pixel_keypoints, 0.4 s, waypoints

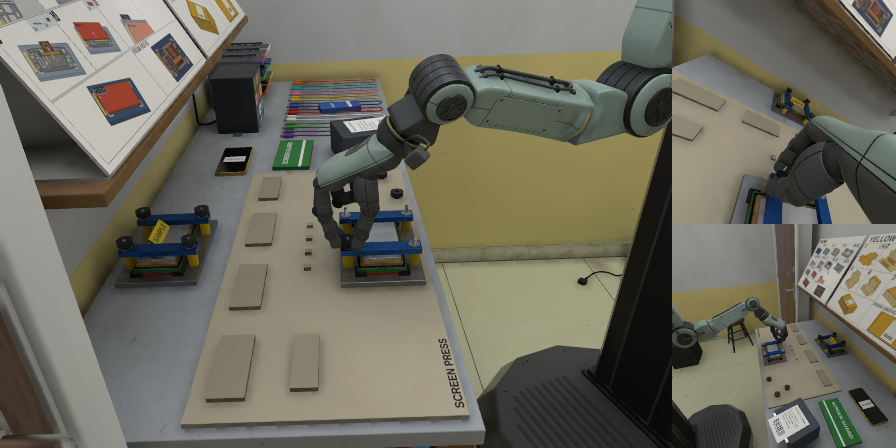R 15 18 822, 1 87 50, -96 -14 26, 15, tips 27 36 151, 28 70 152, 5 70 152, -14 52 67. Base. Camera 504, -3 -86 -50

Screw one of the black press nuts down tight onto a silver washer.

R510411499515522499506514503t501506499i500494498m501491496r500500500 B500500500
